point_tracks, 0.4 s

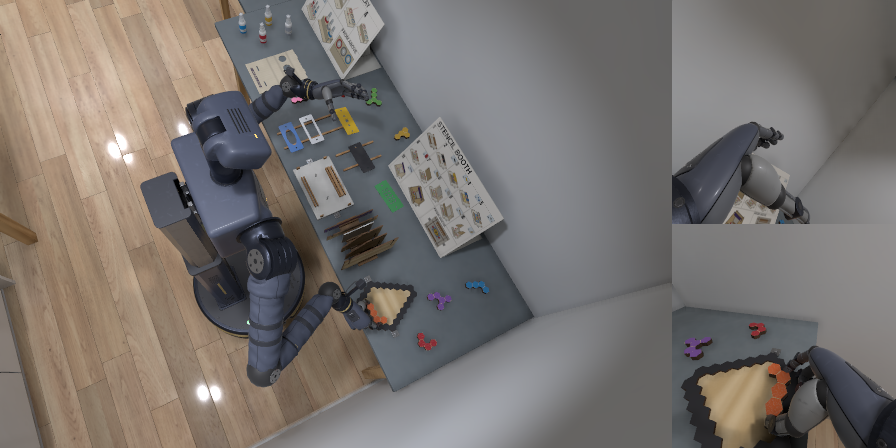R 127 312 1525, 47 4 88, 41 87 -27, 45, tips 15 6 124, 15 88 125, 7 45 63, -10 43 56, -22 41 51. L 41 -365 1354, 55 78 -30, -80 59 5, 96, tips 15 12 123, 21 -106 124, 4 -106 125, -13 -107 122, -28 -104 102. Base. Camera 2351, 9 -34 -94
0: (356.7, 317.5, 1.419)
1: (367.5, 303.9, 1.534)
2: (375.6, 321.1, 1.516)
3: (0.015, 0.006, 0.124)
4: (0.015, 0.088, 0.125)
5: (0.007, 0.045, 0.063)
6: (-0.010, 0.043, 0.056)
7: (-0.022, 0.041, 0.051)
10: (327.0, 78.8, 1.391)
11: (333.2, 116.4, 1.357)
12: (363.4, 93.6, 1.351)
13: (0.015, 0.012, 0.123)
14: (0.021, -0.106, 0.124)
15: (0.004, -0.106, 0.125)
16: (-0.013, -0.107, 0.122)
17: (-0.028, -0.104, 0.102)
base: (0.000, 0.000, 0.000)

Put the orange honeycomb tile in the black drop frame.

0: (356.7, 317.6, 1.422)
1: (368.4, 306.1, 1.535)
2: (374.6, 319.2, 1.521)
3: (0.016, 0.018, 0.124)
4: (0.016, 0.075, 0.125)
7: (-0.021, 0.041, 0.051)
10: (327.0, 78.8, 1.391)
11: (333.2, 116.4, 1.357)
12: (363.4, 93.7, 1.352)
